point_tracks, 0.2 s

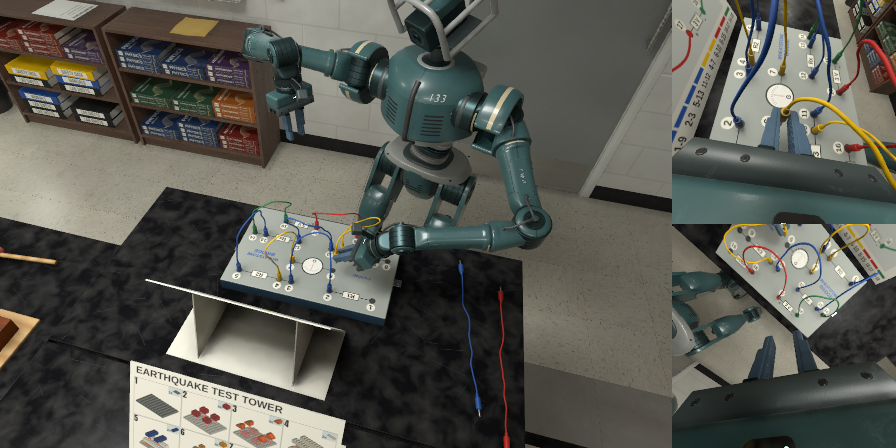R -106 -239 1195, 8 76 65, -76 46 -46, 26. L 10 85 1243, -72 23 65, 36 -68 64, 12. Base. Camera 1883, 2 -68 -73
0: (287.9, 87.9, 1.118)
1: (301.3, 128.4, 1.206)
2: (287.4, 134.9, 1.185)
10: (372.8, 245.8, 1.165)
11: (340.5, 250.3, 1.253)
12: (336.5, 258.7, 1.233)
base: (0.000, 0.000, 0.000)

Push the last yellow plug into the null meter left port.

0: (287.9, 88.0, 1.118)
1: (301.4, 128.4, 1.206)
2: (287.4, 134.9, 1.185)
10: (369.4, 250.0, 1.186)
11: (336.7, 255.4, 1.269)
12: (334.1, 260.8, 1.256)
